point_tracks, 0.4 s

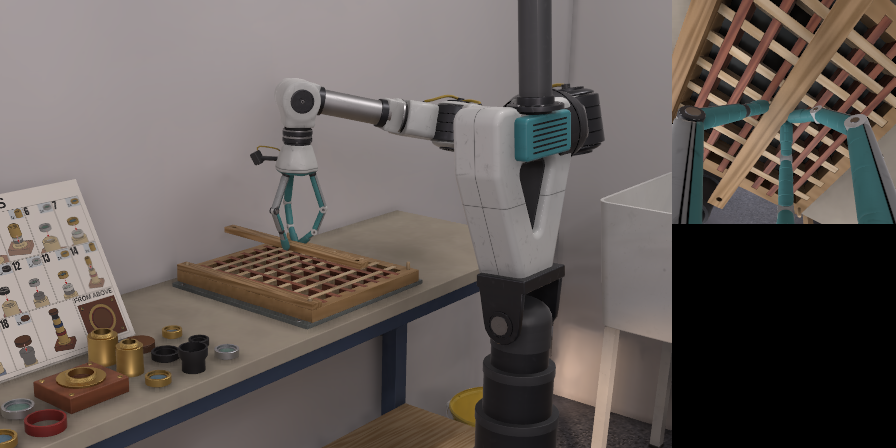R -83 37 2146, -3 97 23, 61 -17 78, 18, tips 0 -26 199, 5 8 197, -8 8 196. Base. Camera 689, 0 -97 -26
0: (295.2, 183.3, 2.118)
1: (287.8, 243.0, 2.131)
2: (299.7, 239.6, 2.161)
3: (0.000, -0.026, 0.199)
4: (0.005, 0.008, 0.197)
5: (-0.008, 0.008, 0.196)
base: (0.000, 0.000, 0.000)

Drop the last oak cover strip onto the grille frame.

0: (340.0, 176.3, 2.214)
1: (335.3, 233.0, 2.233)
2: (341.8, 231.1, 2.251)
3: (0.000, -0.009, 0.195)
4: (0.002, -0.008, 0.193)
5: (-0.006, 0.000, 0.194)
